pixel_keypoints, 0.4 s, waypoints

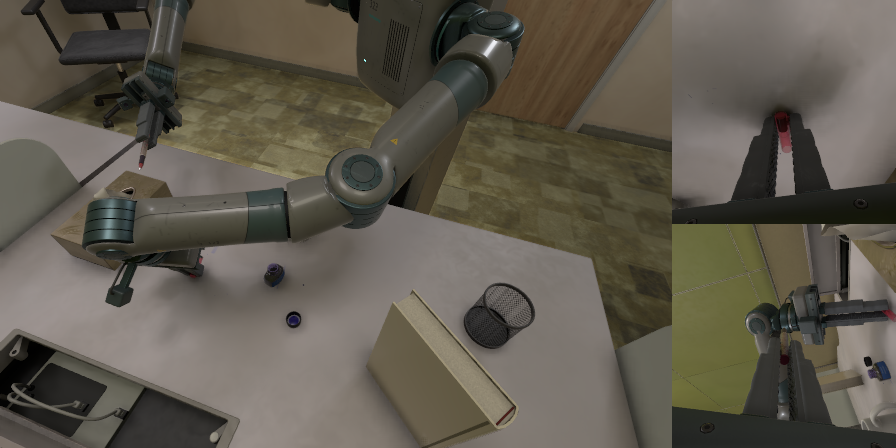R -388 -173 651, 24 75 -62, 34 53 78, 9. L -303 96 673, -3 35 94, -100 -7 0, 14. Camera 1406, 6 -64 -76

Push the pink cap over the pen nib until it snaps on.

R318327500307367505315378495 L315513417340542431351543431
